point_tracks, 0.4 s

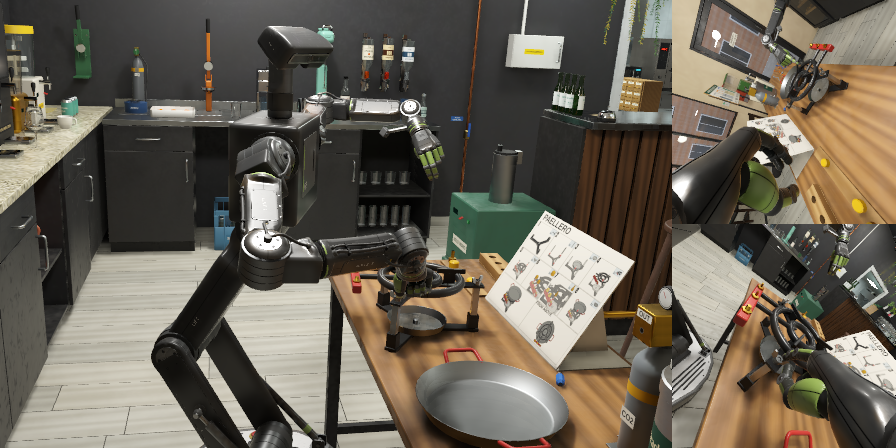R 157 187 1489, 3 93 38, 21 -37 90, 0, tips 33 78 94, 33 116 118, 5 40 64, -10 38 58, -22 38 54. L 296 -153 2061, 37 91 17, 1 -18 98, 26, tips 16 -26 125, 24 -67 125, 6 -67 125, -10 -40 66, -21 -39 60. Base. Camera 734, 5 -96 -28
0: (405.7, 258.0, 1.443)
1: (404.8, 309.0, 1.479)
2: (405.9, 304.6, 1.498)
3: (0.033, 0.078, 0.094)
4: (0.033, 0.116, 0.118)
5: (0.005, 0.040, 0.064)
6: (-0.010, 0.038, 0.058)
7: (-0.022, 0.038, 0.054)
10: (417.2, 137.1, 2.041)
11: (429.9, 172.5, 2.084)
12: (431.9, 174.2, 2.038)
13: (0.016, -0.026, 0.125)
14: (0.024, -0.067, 0.125)
15: (0.006, -0.067, 0.125)
16: (-0.010, -0.040, 0.066)
17: (-0.021, -0.039, 0.060)
base: (0.000, 0.000, 0.000)

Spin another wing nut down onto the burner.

0: (399.1, 260.2, 1.428)
1: (398.5, 311.7, 1.464)
2: (399.7, 307.2, 1.482)
4: (0.025, 0.111, 0.121)
5: (0.005, 0.040, 0.065)
7: (-0.022, 0.037, 0.055)
10: (417.3, 137.1, 2.041)
11: (430.0, 172.6, 2.084)
12: (431.9, 174.2, 2.038)
13: (0.015, -0.025, 0.124)
14: (0.024, -0.068, 0.125)
15: (0.006, -0.068, 0.126)
16: (-0.010, -0.041, 0.065)
